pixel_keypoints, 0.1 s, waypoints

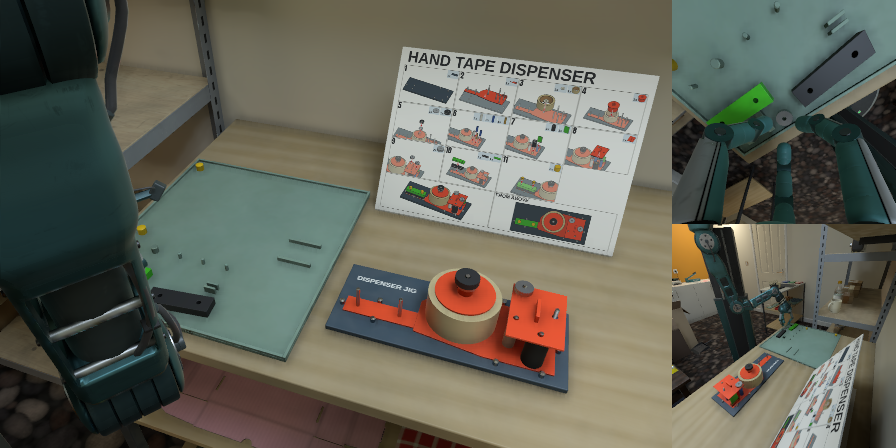R -329 78 788, 2 78 63, 8 63 -78, 32, tips 0 -24 153, 21 12 152, -21 12 153. Base. Camera 614, -1 -78 -63

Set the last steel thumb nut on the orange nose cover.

R261490510288566507281599512t500500500i500500500m500500500 B500500499
